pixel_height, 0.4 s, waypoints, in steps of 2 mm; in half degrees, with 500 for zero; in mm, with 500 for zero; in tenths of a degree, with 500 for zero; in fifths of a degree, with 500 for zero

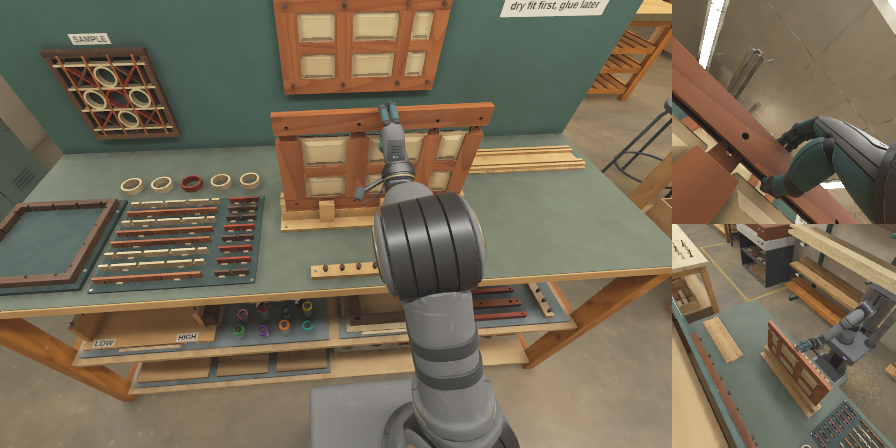R 101 338 598, -8 7 99, 0 -100 7, 41, tips 12 11 105, 20 64 105, 6 65 105. Base. Head -5 48. Camera 1493, 0 74 67, 100 0 0

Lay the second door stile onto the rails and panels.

R383123575500500500507t500498500i500505500m500505500 B500500500 E499500
